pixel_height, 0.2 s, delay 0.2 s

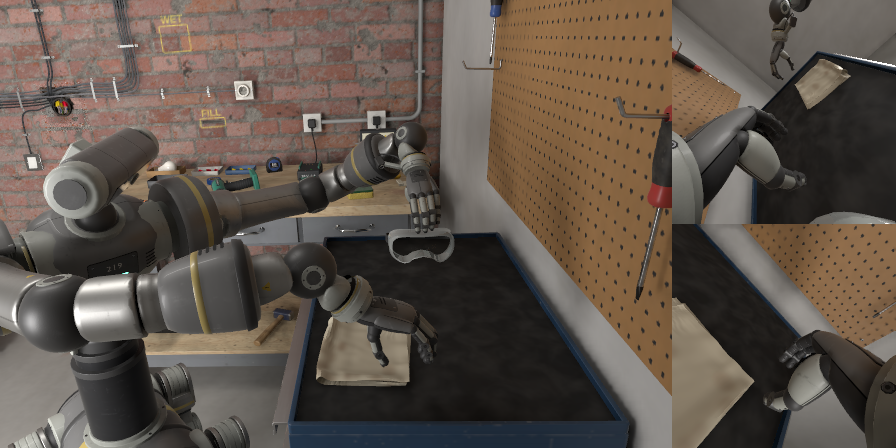R 76 437 598, 19 98 1, 98 -19 10, 45, tips 13 10 104, 18 68 105, 3 68 105, -11 69 102, -23 70 92. L 156 382 974, 6 99 -14, 0 14 99, 56, tips 12 -5 104, 18 -74 105, 3 -74 105, -11 -73 102, -23 -76 91. Camera 508, -2 36 93, 100 5 0

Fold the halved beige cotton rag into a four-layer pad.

R402353071500500500499t500500500i500500500m500500500r500500500l500500500 L420212125514502503510t500506500i500495500m501495500r500494500l500495499
